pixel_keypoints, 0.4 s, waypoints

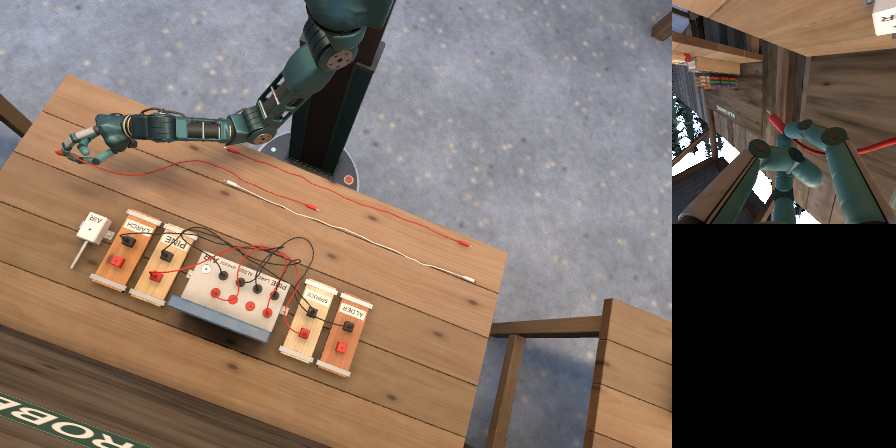R -658 -179 1004, -89 45 -11, 43 69 -59, 16, tips 0 29 107, 9 5 150, -8 5 150. Base. Camera 1194, 16 -27 -95

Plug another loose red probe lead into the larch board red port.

R291404472244436466241438468t500500500i489494493m511495493 B500500500
